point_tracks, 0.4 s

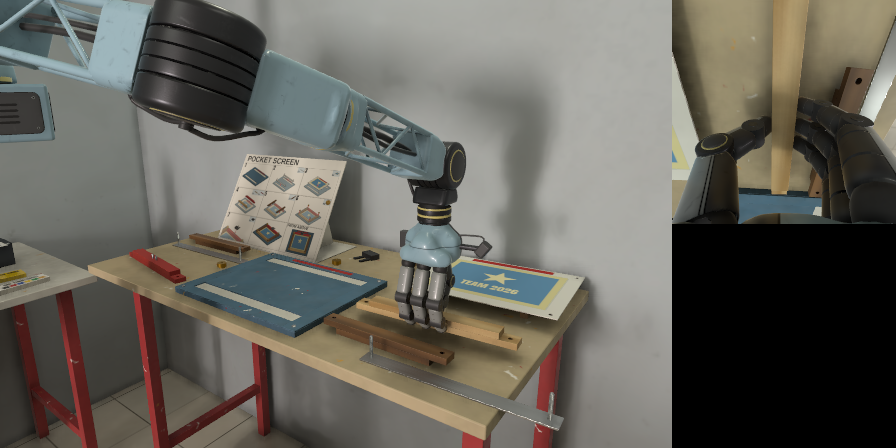R 178 166 907, 2 97 24, -58 20 -79, 24, tips 0 -25 175, 30 22 178, 0 22 178, -30 22 178. Camera 433, -2 -97 -25
0: (432.2, 250.5, 0.879)
1: (435.5, 308.1, 0.924)
2: (425.5, 316.2, 0.890)
3: (0.000, -0.025, 0.175)
4: (0.030, 0.022, 0.178)
5: (0.000, 0.022, 0.178)
6: (-0.030, 0.022, 0.178)

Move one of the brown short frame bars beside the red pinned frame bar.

0: (432.0, 256.9, 0.881)
1: (433.5, 315.4, 0.921)
2: (426.8, 320.9, 0.898)
3: (0.000, 0.004, 0.162)
4: (0.030, 0.006, 0.172)
5: (0.000, 0.006, 0.172)
6: (-0.030, 0.006, 0.172)
